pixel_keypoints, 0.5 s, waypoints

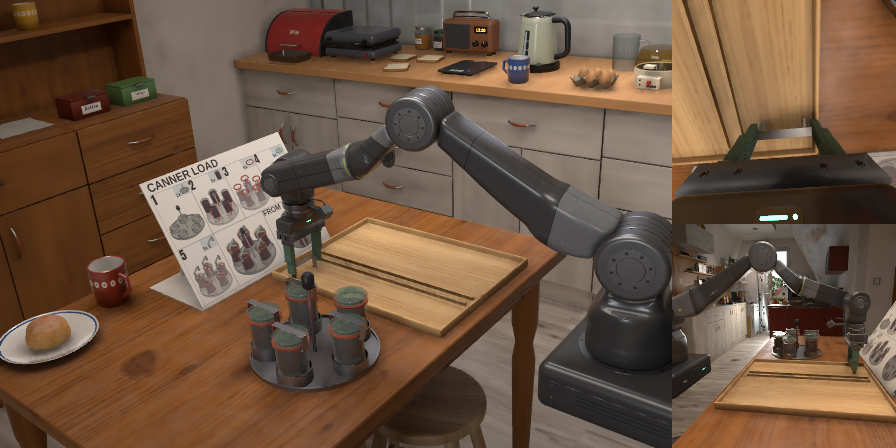R -71 86 1660, 8 91 40, -65 35 -68, 74. Base. Camera 1536, -8 -91 -40

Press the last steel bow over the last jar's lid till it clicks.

R463466489479528488455549491 B500500500
